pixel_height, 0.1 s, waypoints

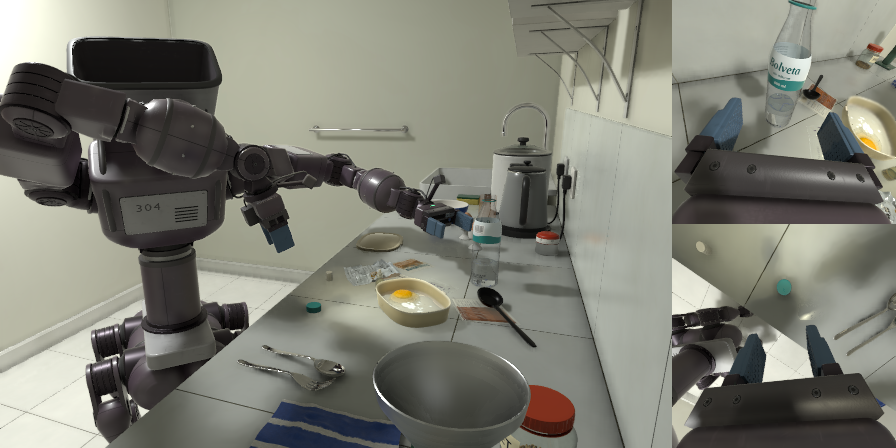R -122 277 921, 28 95 14, 41 1 -91, 52. L 302 325 1170, 54 17 -82, -84 0 -55, 94. Camera 449, -1 26 97, 100 2 0

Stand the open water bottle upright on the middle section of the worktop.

done
